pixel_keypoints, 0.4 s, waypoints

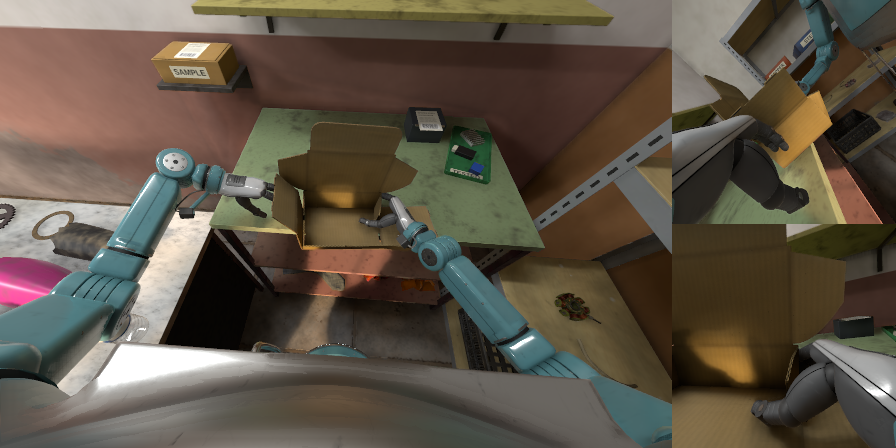R 92 -35 642, -78 2 63, 21 -94 29, 55, tips 30 15 124, 21 86 125, 4 84 125. L -162 -35 586, 41 49 77, -91 25 33, 67, tips 15 -10 124, 21 -84 126, 3 -98 125. Base. Head 4 57. Camera 1339, 0 -54 -84

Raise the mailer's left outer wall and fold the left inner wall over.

R570481509528504509532465512t485493501i500497500m500499500 L403435501425484498449472503t500500500i500500500m501512499 B500500500
